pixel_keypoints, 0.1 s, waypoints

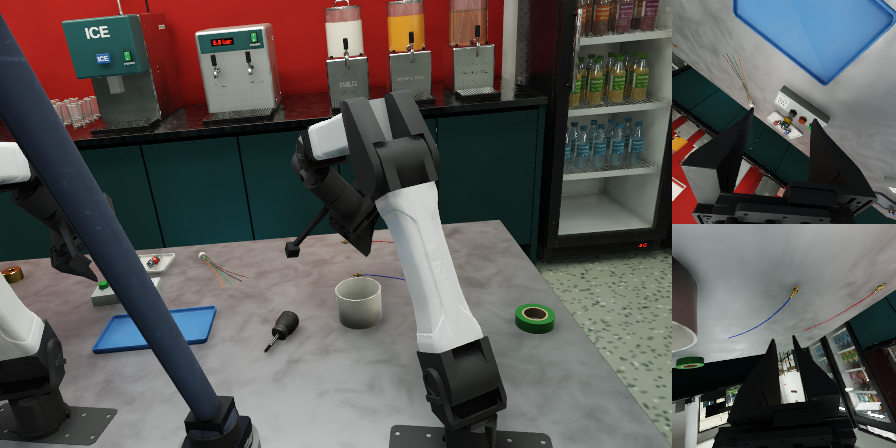R 50 48 1028, 58 52 63, -48 -40 78, 23. L -411 75 961, 34 53 78, -84 55 -1, 75. Camera 527, -9 -92 -39

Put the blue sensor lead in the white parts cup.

R480483546520545530514529532 L227509500
